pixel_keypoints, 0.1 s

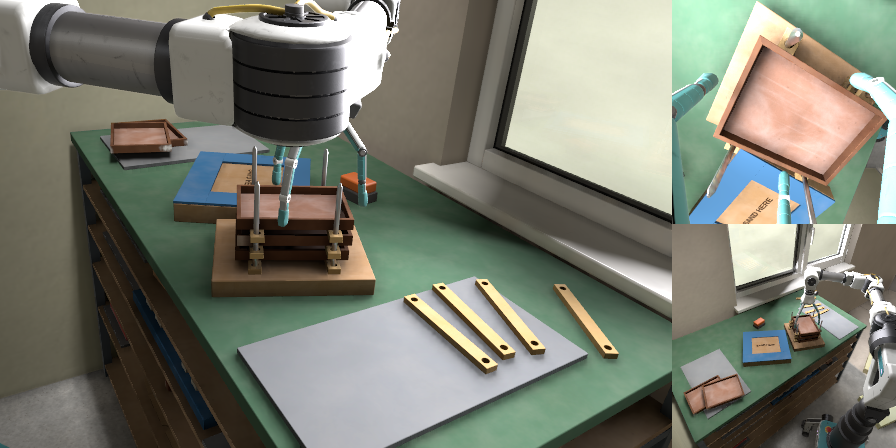R -45 -41 918, -10 90 43, -98 -3 -18, 167, tips 0 -90 200, 78 45 200, -78 45 200. Base. Camera 1290, 8 -89 -44

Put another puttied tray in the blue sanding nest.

R479309478531425481411417478t500496500i503502500m496502500 B500500500
